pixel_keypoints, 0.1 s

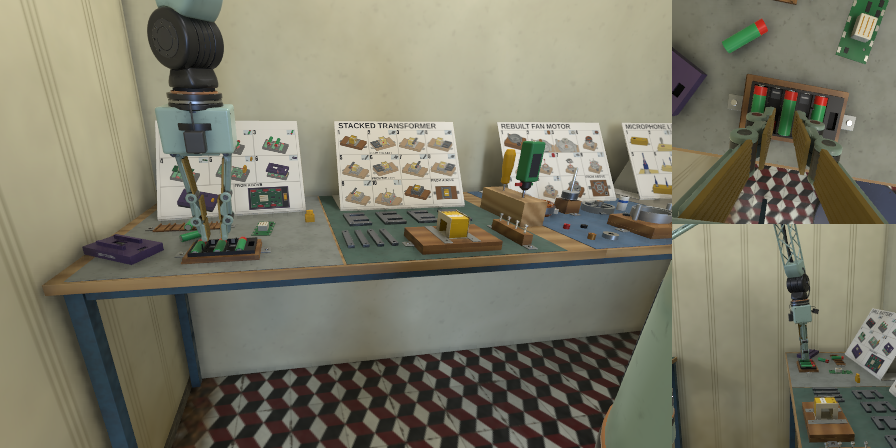R -254 7 660, -3 90 43, 98 -5 19, 25. Base. Camera 294, 1 -94 -33

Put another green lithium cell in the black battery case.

R363405538359490525382486534 B500500500
